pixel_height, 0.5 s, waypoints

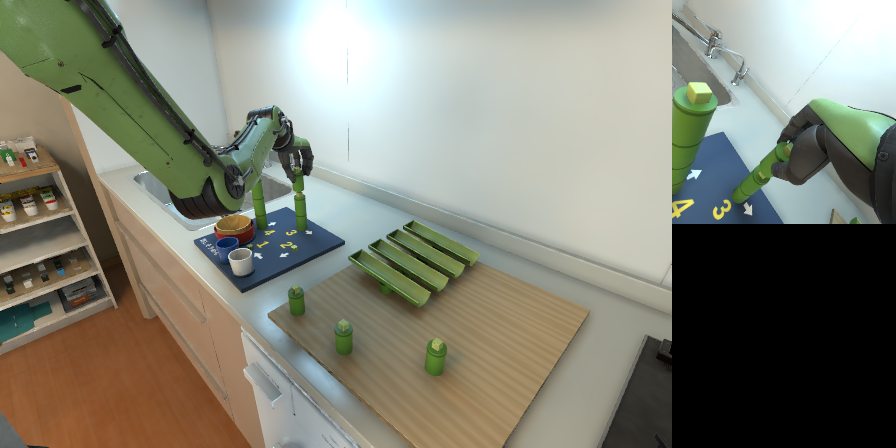R -118 347 925, 7 98 20, 36 -21 91, 24, tips 15 26 124, 21 65 125, 3 65 125, -12 59 122. Base. Camera 532, -1 48 88, 100 3 0

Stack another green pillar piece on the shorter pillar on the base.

R296175178497496497485t502526491i499483494m501490497r500500500 B500500500
